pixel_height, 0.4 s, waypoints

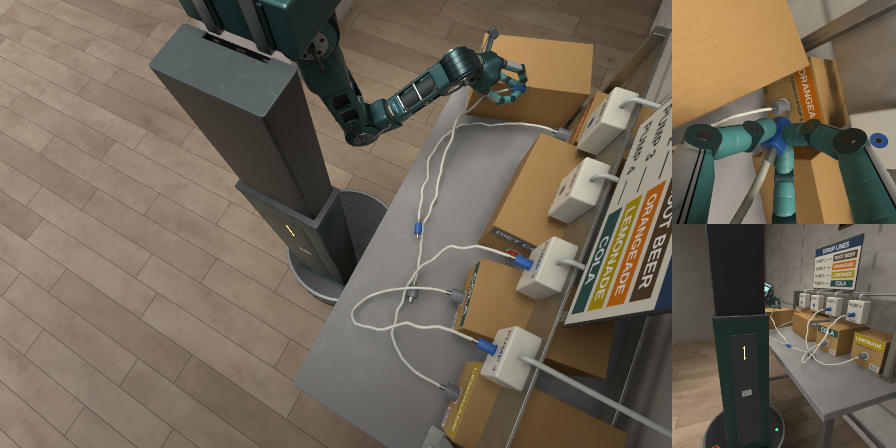R 373 821 646, 86 51 -4, 22 -43 -87, 11, tips 0 -17 150, 6 4 148, -15 8 151. Base. Camera 1028, -11 94 33, 99 11 0

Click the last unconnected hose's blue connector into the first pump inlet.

R541062267498524481497t499524485i494495496m528476473 B500500500
